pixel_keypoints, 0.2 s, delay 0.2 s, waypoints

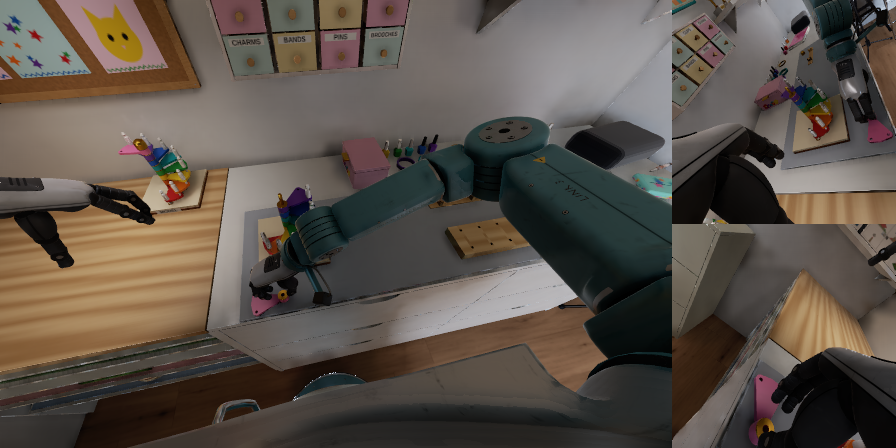R -125 148 498, 1 61 79, -100 1 0, 31, tips 15 24 125, 24 70 126, 7 70 125. L -371 22 371, 0 61 79, -68 58 -45, 96, tips 15 12 123, 21 -106 124, 4 -106 125. Base. Head -12 52. Camera 537, 0 -62 -79

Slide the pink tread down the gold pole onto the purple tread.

R433565540458599536432603530t500500500i500500500m500500500 L197436502 B500499500 E500500
